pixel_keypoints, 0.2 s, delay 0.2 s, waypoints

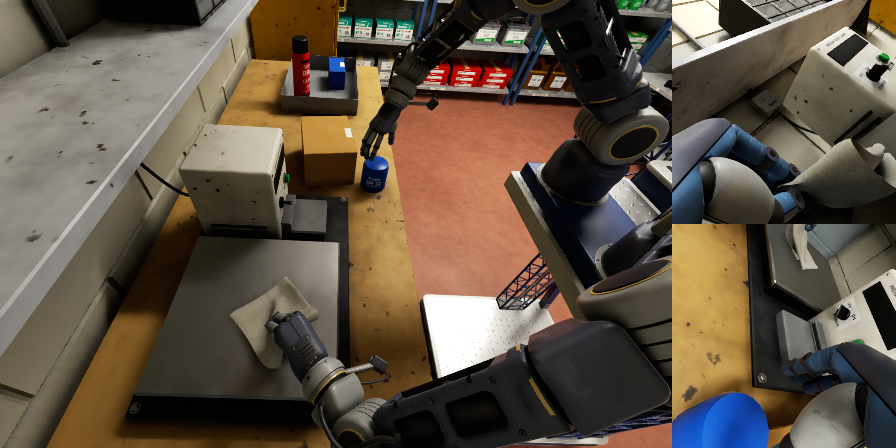R 123 -207 829, -5 66 75, -66 54 -52, 81, tips 13 -10 103, 18 88 105, 4 89 105, -10 90 102. L -88 166 512, -51 2 86, 41 89 22, 0, tips 12 -30 103, 18 -40 105, 3 -38 105, -11 -39 102. Camera 618, 5 -66 -75

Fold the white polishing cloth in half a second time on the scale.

R551326500t500500500i500502500m500499501r500500500 L498728531459685514455673509t507465478i496524485m502512493r500499500
